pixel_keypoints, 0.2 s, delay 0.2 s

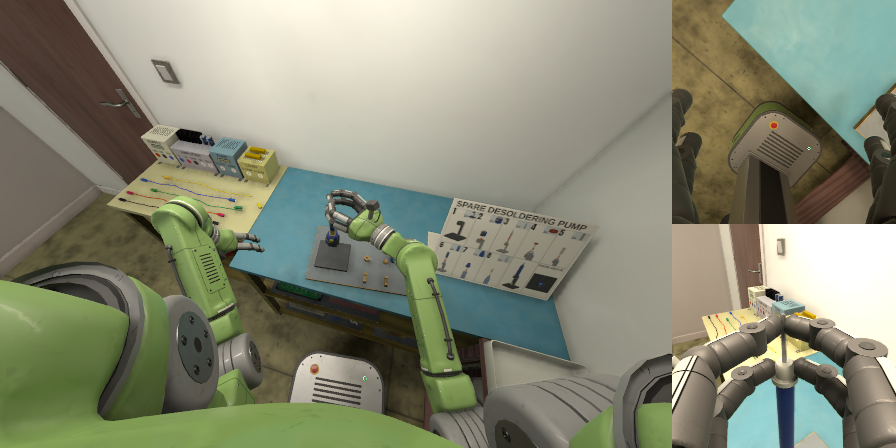R -7 -61 598, -71 -56 43, 70 -58 41, 0, tips 18 -7 147, 18 7 146, -18 14 146, -18 -13 146. L -305 98 685, 5 43 90, 87 -46 17, 126, tips 18 74 147, 18 -74 147, -18 -74 147, -18 74 147. Base. Camera 803, 0 -58 -82

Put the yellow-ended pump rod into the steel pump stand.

R528522588t500510495i500488494m500486494r500514494 L379525500 B500500500
